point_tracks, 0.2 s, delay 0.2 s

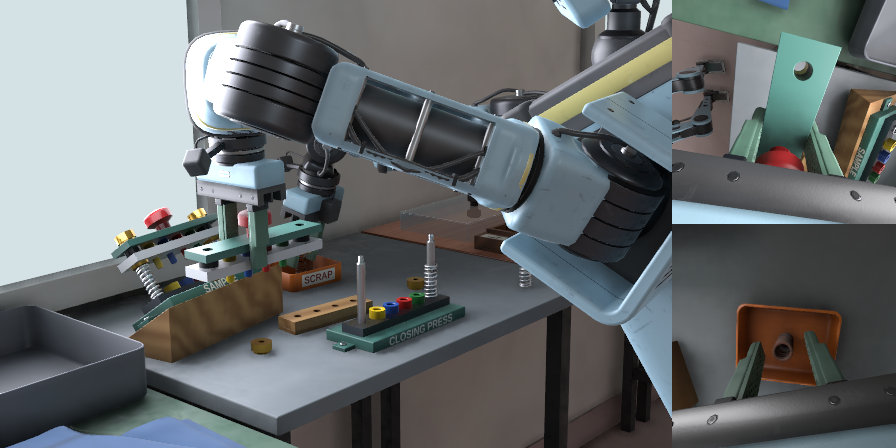R -57 53 1824, -21 91 35, 53 -19 82, 44. L -113 38 1354, 4 97 24, -73 -13 67, 40. Base. Camera 518, -2 -97 -23
0: (315.0, 188.1, 1.783)
1: (289.6, 258.9, 1.798)
2: (311.2, 250.6, 1.851)
10: (238.0, 158.6, 1.325)
11: (227.9, 250.4, 1.374)
12: (260.5, 257.9, 1.334)
base: (0.000, 0.000, 0.000)

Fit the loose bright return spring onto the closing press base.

0: (327.6, 159.2, 1.770)
1: (303.4, 231.4, 1.784)
2: (324.8, 223.9, 1.837)
10: (238.1, 156.9, 1.325)
11: (230.8, 249.3, 1.370)
12: (258.0, 255.5, 1.337)
